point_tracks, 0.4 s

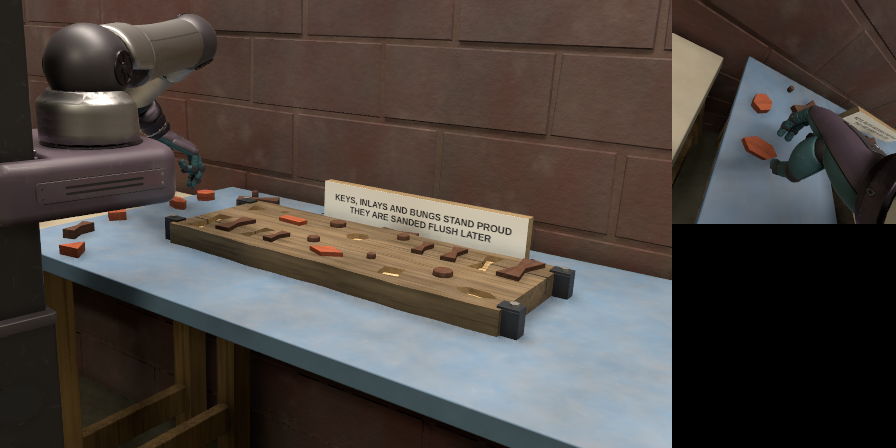R -374 -99 1747, -3 97 26, 83 -12 55, 37, tips 15 21 124, 24 73 126, 6 73 125, -10 40 66, -22 39 60. Base. Camera 444, 3 -96 -27
0: (178.3, 132.1, 1.716)
1: (168.2, 183.0, 1.731)
2: (190.7, 180.8, 1.762)
3: (0.015, 0.021, 0.124)
4: (0.024, 0.073, 0.126)
5: (0.006, 0.073, 0.125)
6: (-0.010, 0.040, 0.066)
7: (-0.022, 0.039, 0.060)
base: (0.000, 0.000, 0.000)

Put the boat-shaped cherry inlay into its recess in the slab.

0: (175.2, 149.5, 1.742)
1: (165.4, 199.5, 1.758)
2: (187.5, 196.9, 1.790)
3: (0.015, 0.020, 0.124)
